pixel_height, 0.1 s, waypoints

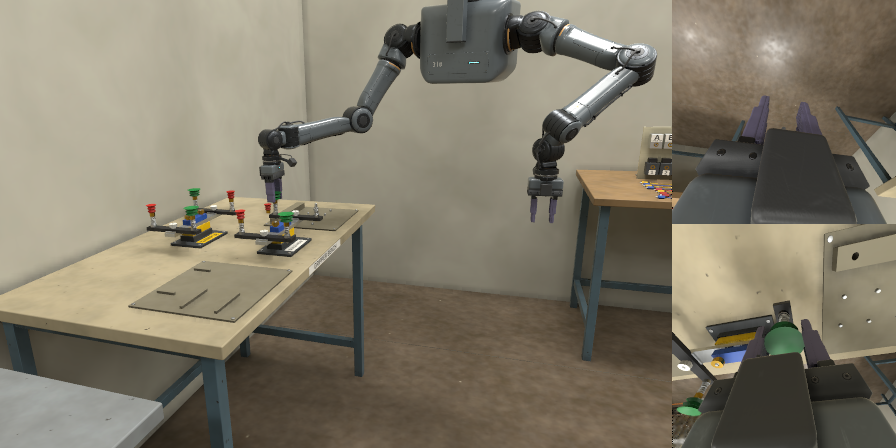R -234 408 1776, 1 100 -1, 32 0 95, 48. L 616 424 1471, 0 100 0, -96 0 29, 41. Base. Camera 544, -1 28 96, 100 3 0

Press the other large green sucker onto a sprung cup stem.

R274197132500500500488 L541217120500501499500 B500499500
